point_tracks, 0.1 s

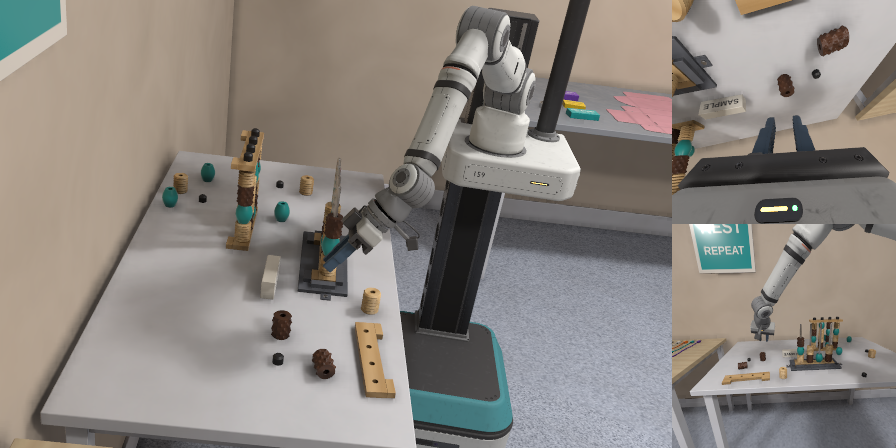R -11 76 1479, -71 67 23, 0 33 -94, 24. Base. Camera 916, 12 -88 -46
0: (372.6, 220.7, 1.451)
1: (329.7, 256.6, 1.500)
2: (329.6, 265.0, 1.458)
base: (0.000, 0.000, 0.000)

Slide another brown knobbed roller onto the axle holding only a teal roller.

0: (371.9, 224.1, 1.466)
1: (333.4, 262.5, 1.527)
2: (331.1, 272.6, 1.451)
